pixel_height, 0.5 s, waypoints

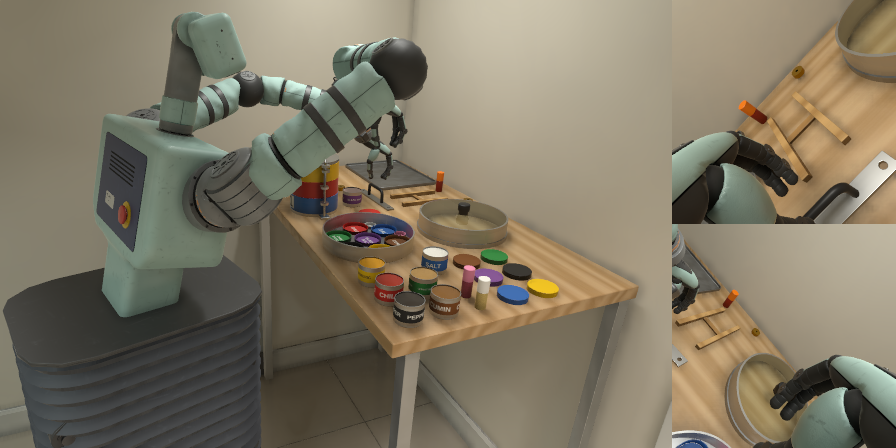R 123 272 1155, 0 100 0, 90 0 44, 30, tips 13 18 105, 20 61 106, 6 60 105. L 132 425 1400, -8 100 -4, -91 -9 -41, 29, tips 13 -19 105, 20 -60 105, 6 -60 106. Base. Camera 503, 1 38 92, 100 -3 0

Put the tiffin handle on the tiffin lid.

R385142231500500500501t500500500i500500500m500500500 L376174077500500500501t500500500 B500500500
